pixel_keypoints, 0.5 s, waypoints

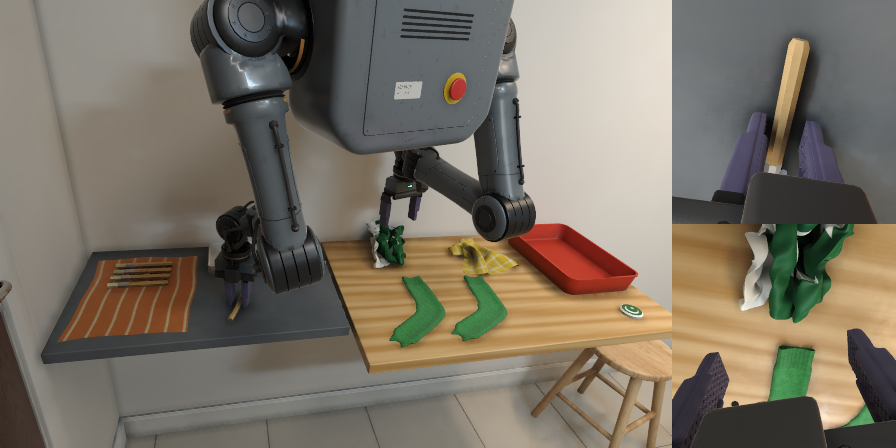R 177 -16 1247, -7 89 45, 84 -18 51, 94. L -242 187 1091, -7 89 44, -99 -11 7, 28. Base. Camera 687, 8 -89 -45

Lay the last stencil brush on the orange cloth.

R567431500 L400545497396606496407607498 B500500500
